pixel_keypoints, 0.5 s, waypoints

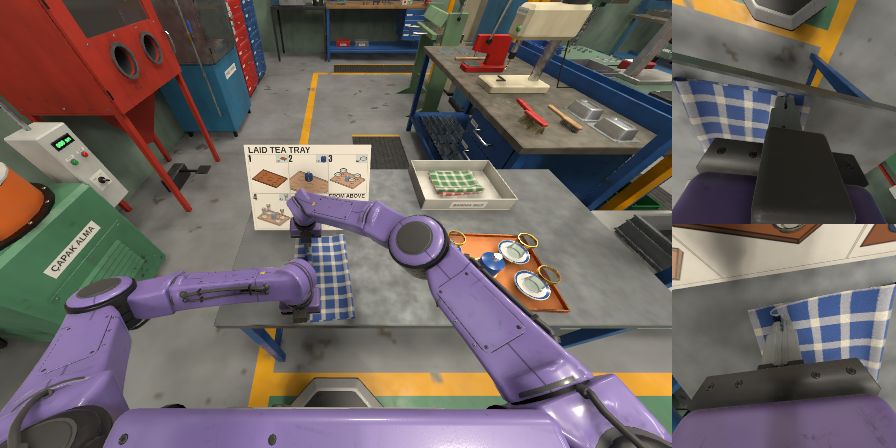R -99 64 781, -6 54 84, 100 -1 7, 3. L -86 252 626, 0 64 77, -100 4 -3, 2. Base. Head 0 50. Camera 1462, 0 -64 -77

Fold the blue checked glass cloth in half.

R473489471470519474479519475 L469600460471627467476626466 B500500500
